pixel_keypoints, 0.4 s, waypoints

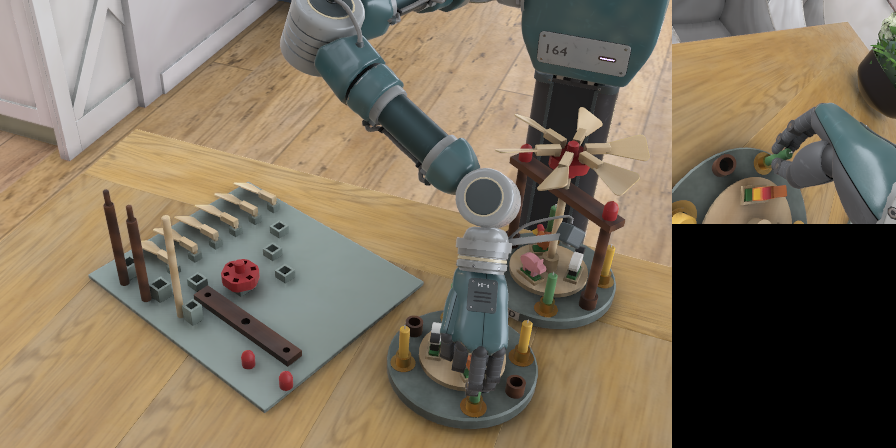R 177 190 1043, -4 81 59, -13 58 -81, 3, tips 15 38 124, 23 55 125, 5 57 125, -10 43 56, -22 42 51. Base. Camera 869, 0 -79 -62

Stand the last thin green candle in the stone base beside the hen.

R656618499641715501641739498t500499500i500502500m500501500r500500500l500500500 B500500500
